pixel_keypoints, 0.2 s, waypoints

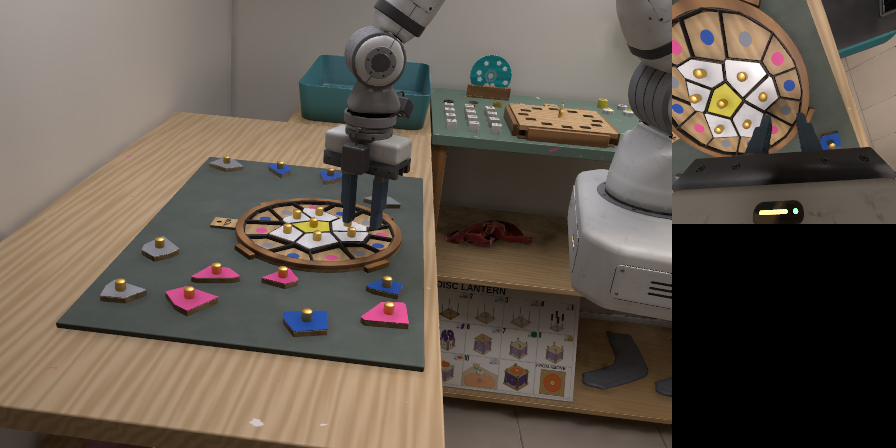R 37 -10 997, -6 92 39, 86 24 -44, 32. Camera 447, 7 -92 -39

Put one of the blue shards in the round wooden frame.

R548385444522505447557520446
